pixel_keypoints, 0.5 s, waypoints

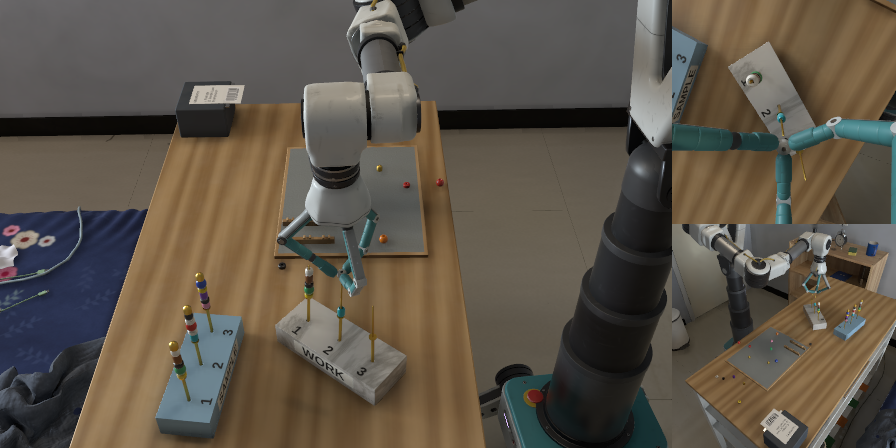R 10 90 1059, 4 75 66, 99 8 -15, 10, tips 0 -12 167, 10 6 167, -9 5 167. Base. Camera 1729, -4 -75 -66

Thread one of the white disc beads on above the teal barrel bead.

R502500500499591499513593501t500501499i497499499m503499499 B500500500
